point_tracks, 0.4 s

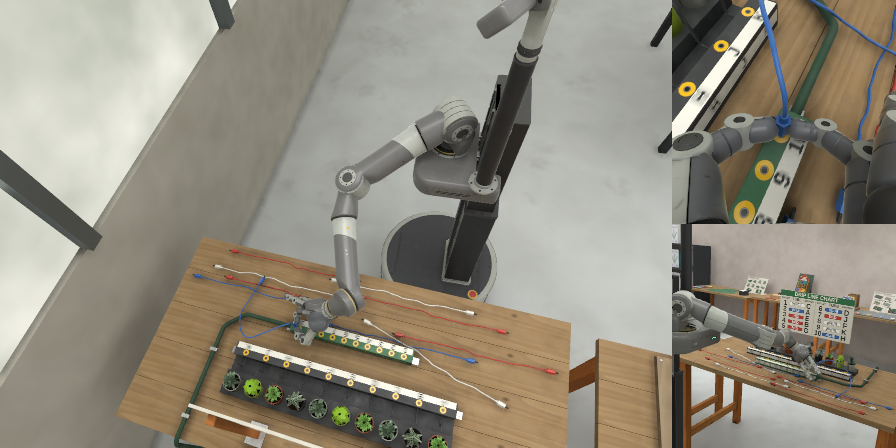R -142 362 1533, -66 44 61, -11 -86 50, 7, tips 0 -18 157, 30 109 169, 0 13 159, -30 107 170. Base. Camera 1547, -9 -50 -86
0: (316.4, 314.8, 1.460)
1: (295.1, 329.2, 1.526)
2: (294.6, 321.7, 1.540)
3: (0.000, -0.018, 0.157)
4: (0.030, 0.109, 0.169)
5: (0.000, 0.013, 0.159)
6: (-0.030, 0.107, 0.170)
base: (0.000, 0.000, 0.000)

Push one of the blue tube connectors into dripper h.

0: (315.2, 313.5, 1.447)
1: (293.9, 328.4, 1.512)
2: (293.4, 322.8, 1.523)
3: (0.000, -0.003, 0.148)
4: (0.030, 0.106, 0.171)
5: (0.000, -0.012, 0.143)
6: (-0.030, 0.098, 0.176)
